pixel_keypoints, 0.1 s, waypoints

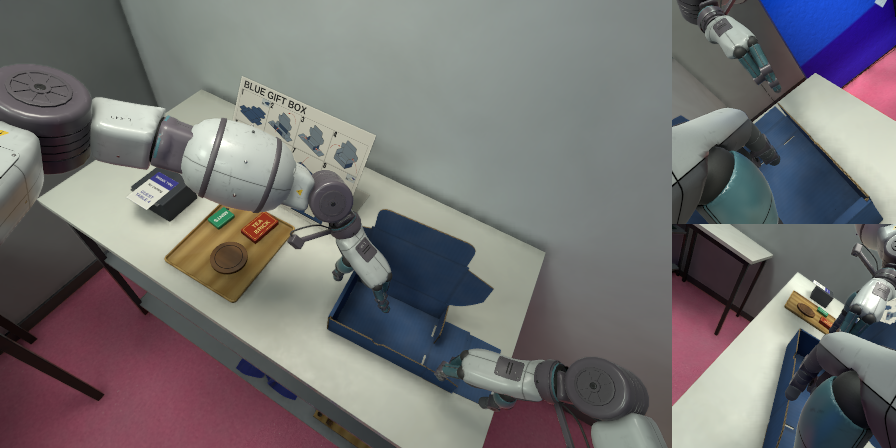R 246 317 737, -13 56 82, -84 -50 21, 45, tips 20 13 152, 21 103 153, 9 54 93. L 57 147 849, -4 58 82, -80 -50 32, 73, tips 22 5 154, 22 -122 155, 8 -55 93. Camera 883, 7 -60 -80

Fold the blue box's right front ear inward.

R655722500640757501612730499t500500500m500500500 L543573496522597492553620506t499487500i500510500m500500500
